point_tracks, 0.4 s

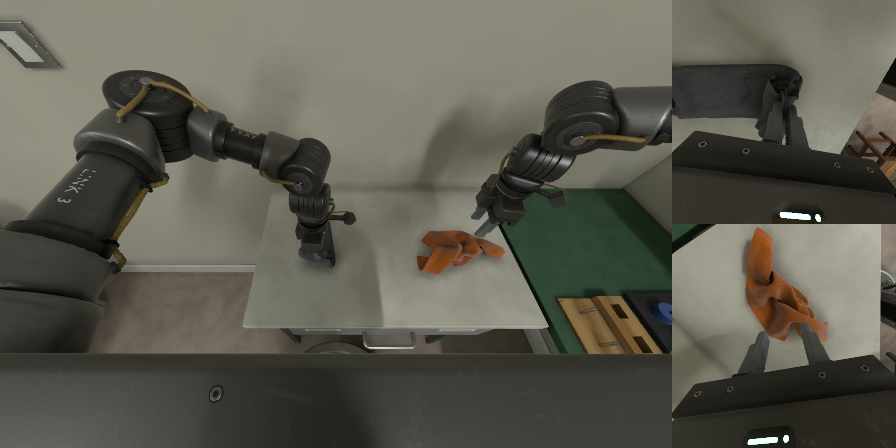R 367 0 574, 0 57 82, -17 81 -56, 44. L -50 79 623, 1 63 78, -9 77 -63, 6. Base. Head 0 55. Camera 1422, 0 -57 -82
0: (507.5, 190.7, 0.476)
1: (475.7, 213.1, 0.593)
2: (480.4, 233.5, 0.556)
10: (313.4, 224.4, 0.530)
11: (316.2, 255.5, 0.614)
12: (317.6, 247.5, 0.631)
base: (0.000, 0.000, 0.000)
head: (0.001, 0.959)

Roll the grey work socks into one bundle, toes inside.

0: (506.7, 190.4, 0.477)
1: (475.2, 212.9, 0.593)
2: (479.8, 233.2, 0.557)
10: (314.0, 203.4, 0.611)
11: (318.4, 242.7, 0.657)
12: (318.1, 238.2, 0.679)
